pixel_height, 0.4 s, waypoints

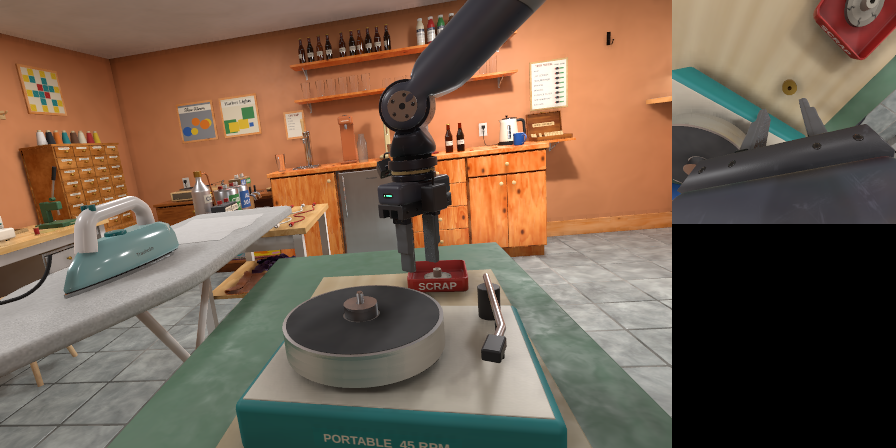R 107 185 579, 1 100 0, 78 0 63, 45. Base. Camera 303, -2 20 98, 99 12 0

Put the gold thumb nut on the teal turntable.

R425295053501502500500 B500500500
